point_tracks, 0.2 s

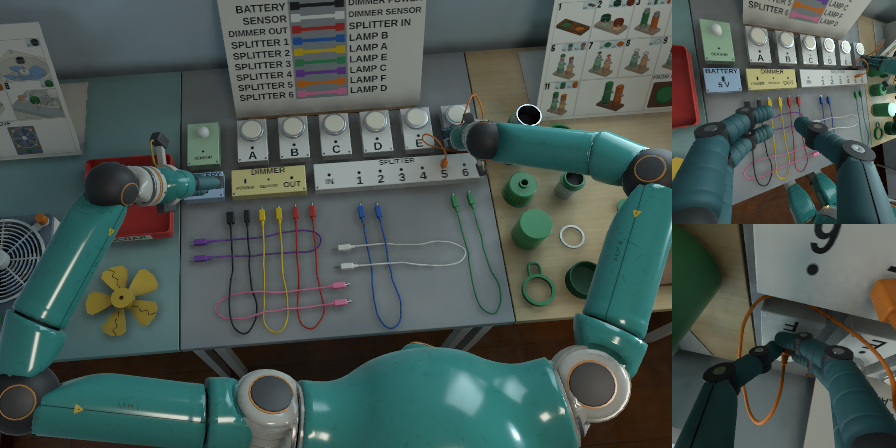R 277 -203 1396, 2 -22 98, -94 32 9, 0, tips 0 -10 144, 12 -1 142, -12 15 148. L -223 -69 1113, 39 -8 92, 92 -5 -39, 21, tips 0 19 145, 12 -18 147, -12 -18 147. Base. Camera 1270, 0 -37 -93
0: (473.0, 134.7, 1.279)
1: (466.7, 128.5, 1.395)
2: (457.8, 131.5, 1.397)
3: (0.000, -0.010, 0.144)
4: (0.012, -0.001, 0.142)
5: (-0.012, 0.015, 0.148)
10: (162.4, 184.6, 1.002)
11: (216.3, 182.2, 1.105)
12: (196.7, 183.8, 1.121)
13: (0.000, 0.019, 0.145)
14: (0.012, -0.018, 0.147)
15: (-0.012, -0.018, 0.147)
base: (0.000, 0.000, 0.000)

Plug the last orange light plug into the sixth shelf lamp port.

0: (475.0, 133.5, 1.262)
1: (470.7, 126.6, 1.378)
2: (457.2, 131.2, 1.381)
3: (0.000, -0.016, 0.144)
4: (0.012, 0.010, 0.144)
5: (-0.012, 0.020, 0.147)
10: (202.7, 189.8, 1.018)
11: (249.1, 183.3, 1.123)
12: (228.4, 183.6, 1.136)
14: (0.012, -0.018, 0.146)
15: (-0.012, -0.018, 0.146)
